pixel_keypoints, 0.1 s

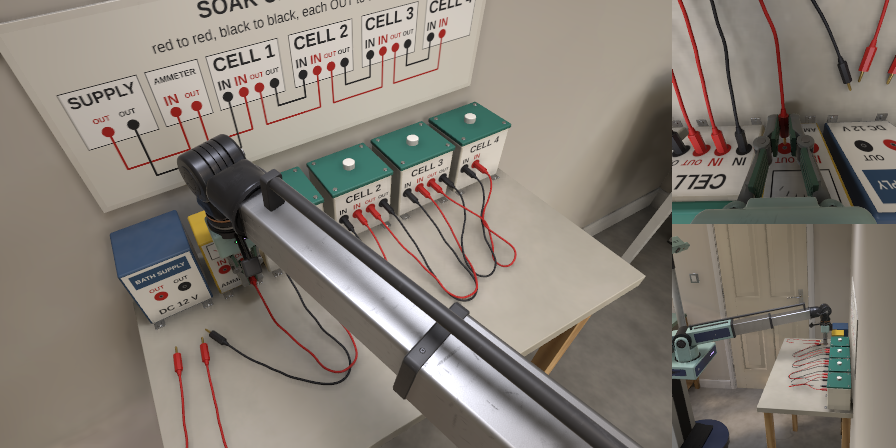R -148 84 707, 6 70 72, -88 37 -29, 11. Base. Camera 629, -6 -70 -72

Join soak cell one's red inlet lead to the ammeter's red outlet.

R397498501419567499408574504 B500500500
